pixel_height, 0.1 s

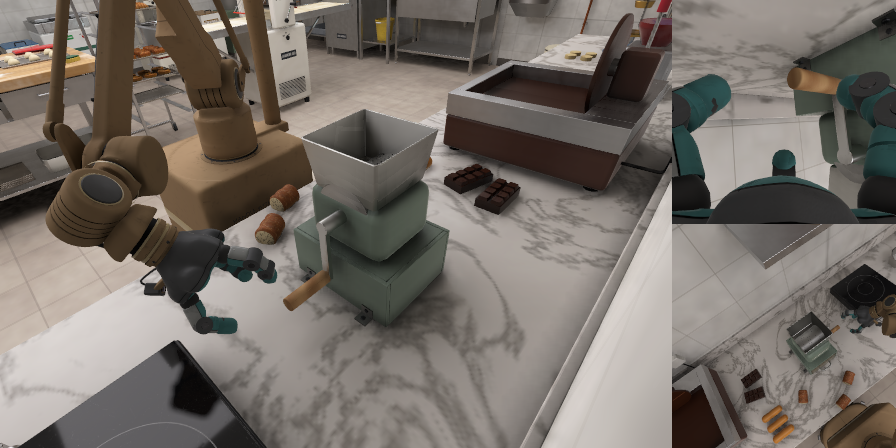R -157 389 365, 69 72 3, 40 -42 81, 83, tips 0 -52 119, 45 26 120, -45 26 119. Camera 514, -4 61 79, 100 6 0

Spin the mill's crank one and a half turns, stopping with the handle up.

R255292111500500500492t500505500i495497500m505497500
